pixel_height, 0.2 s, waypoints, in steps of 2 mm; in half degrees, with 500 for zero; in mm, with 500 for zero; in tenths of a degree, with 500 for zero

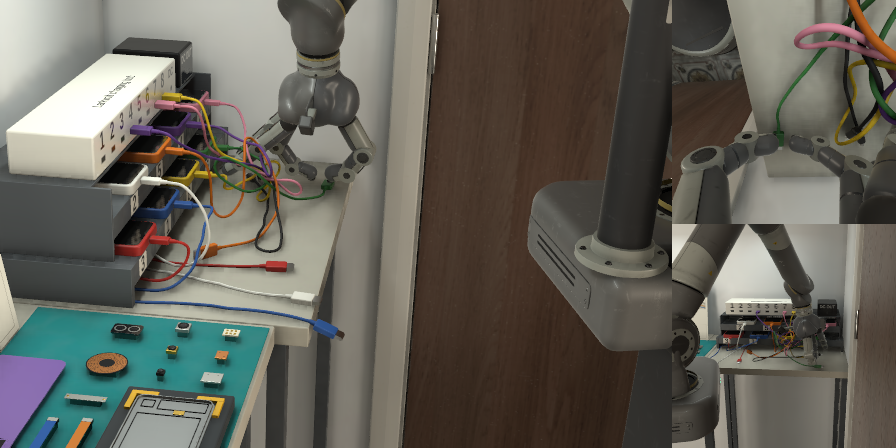R 0 545 1455, 5 98 20, -98 1 22, 11, tips 0 -18 158, 30 131 151, 0 16 160, -30 125 157. Base. Camera 1415, 2 39 92, 100 -4 0

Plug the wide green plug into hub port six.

R320176435499500499501t500500500i500498502m500499500r500500500 B500500500
